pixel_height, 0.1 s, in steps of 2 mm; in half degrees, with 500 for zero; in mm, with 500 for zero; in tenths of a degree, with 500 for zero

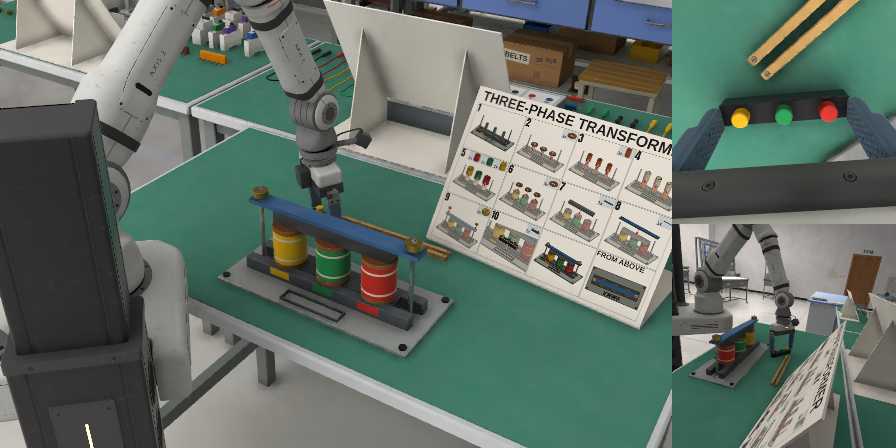R -22 785 1308, 8 100 3, 35 0 -94, 103. Base. Camera 1620, 0 52 85, 100 0 0

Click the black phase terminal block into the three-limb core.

R325213417500500500471 B500500500
